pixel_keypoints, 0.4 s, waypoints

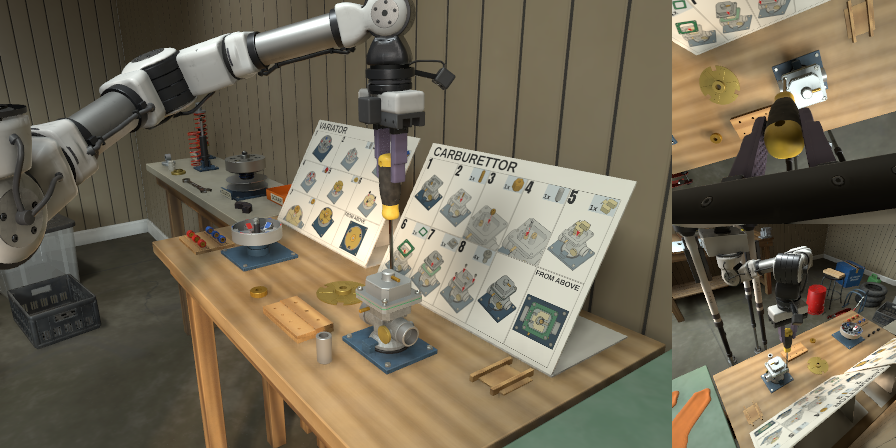R 83 -79 819, 4 94 32, 44 27 -85, 31. Base. Camera 462, -3 -95 -32

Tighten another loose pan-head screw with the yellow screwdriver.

R554301500559417496549427506
